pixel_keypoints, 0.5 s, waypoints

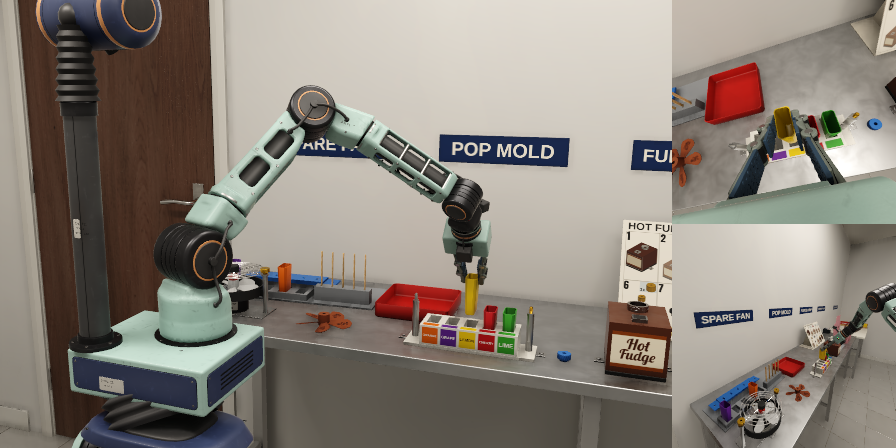R 319 119 1582, 23 60 77, 94 8 -34, 27. Base. Camera 615, 0 -98 -20

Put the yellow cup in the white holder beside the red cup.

R630544502626585501643588502 B500500500
